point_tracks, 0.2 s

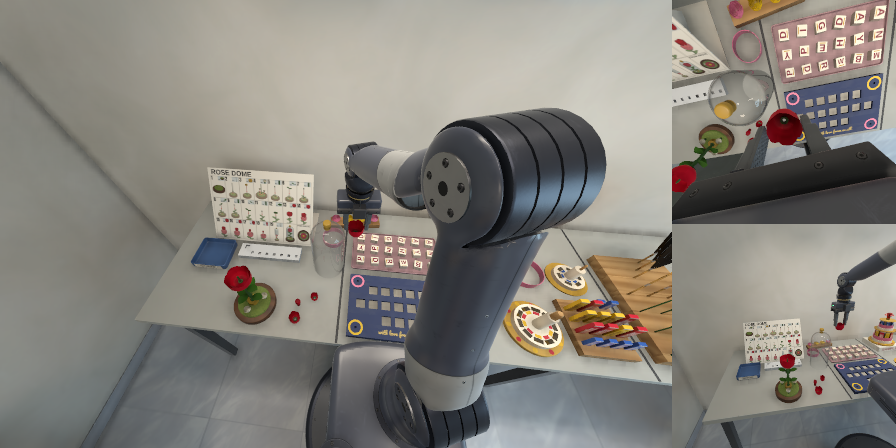R 59 4 677, 0 64 77, 100 1 -1, 47. Base. Head 6 50. Camera 824, 0 -64 -77
0: (358.3, 194.0, 0.585)
1: (343.6, 224.3, 0.677)
2: (366.8, 224.4, 0.677)
base: (0.000, 0.000, 0.000)
head: (0.099, 0.878)

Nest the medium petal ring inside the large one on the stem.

0: (341.0, 201.9, 0.566)
1: (328.5, 232.1, 0.659)
2: (352.0, 231.9, 0.659)
